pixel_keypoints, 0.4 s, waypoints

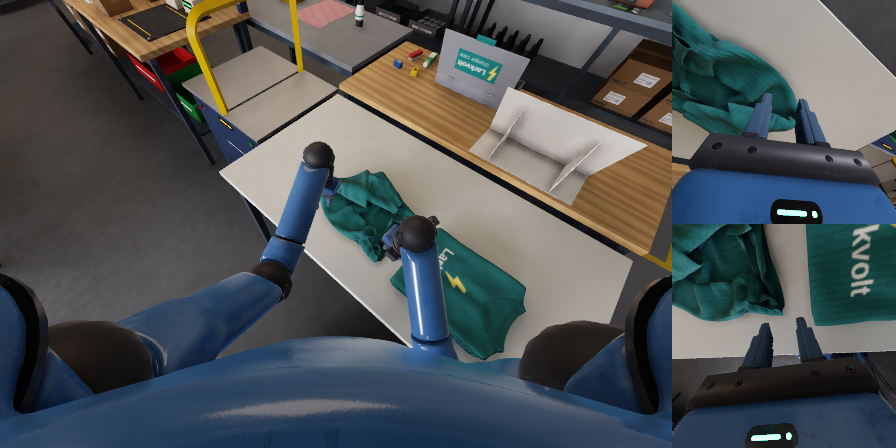R 168 77 747, 1 26 97, 72 67 -19, 35. L -42 -81 838, 0 37 93, -93 -35 14, 35. Base. Head 0 60. Camera 846, 0 -50 -86

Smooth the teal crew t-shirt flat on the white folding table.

R565525502548527501562547501 L483433502478458502493466502 B534559441
